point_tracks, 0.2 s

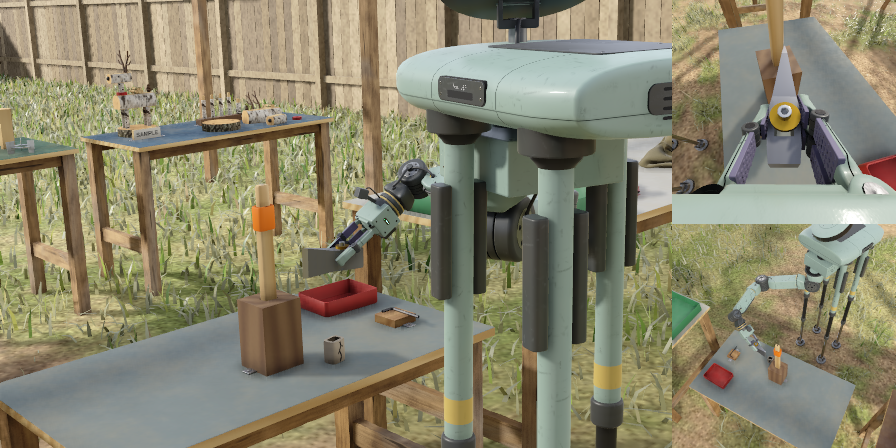R 8 69 2117, -70 69 -17, -42 -20 89, 32. Base. Camera 784, -4 -97 -24
0: (376.7, 216.7, 2.138)
1: (343.6, 257.0, 2.094)
2: (333.8, 251.6, 2.140)
base: (0.000, 0.000, 0.000)

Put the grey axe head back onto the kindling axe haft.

0: (373.9, 192.0, 2.121)
1: (340.0, 231.5, 2.083)
2: (335.3, 229.7, 2.100)
